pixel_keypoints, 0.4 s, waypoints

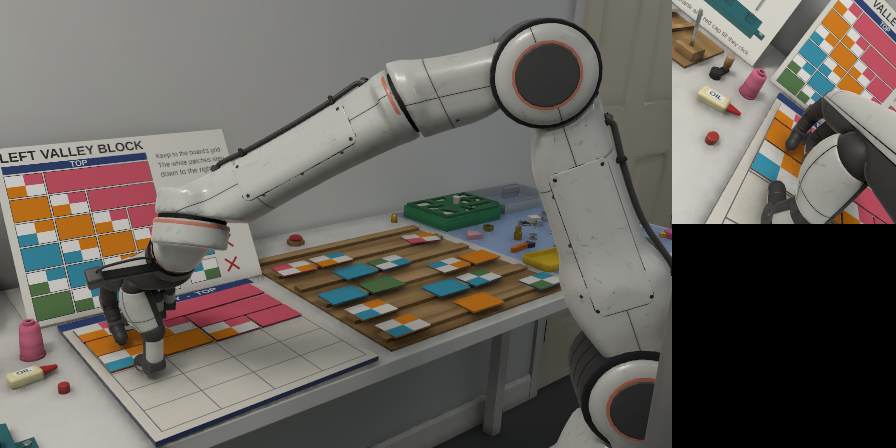R -291 187 946, -9 92 39, -63 -36 69, 31, tips 24 30 157, 23 101 157, 9 63 91, -13 60 82, -32 58 74. Base. Camera 479, 2 -95 -30

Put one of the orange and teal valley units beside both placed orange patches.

R301562502313689499295659505t497493505i499504506m500499510r499497506l502498504 B500500500
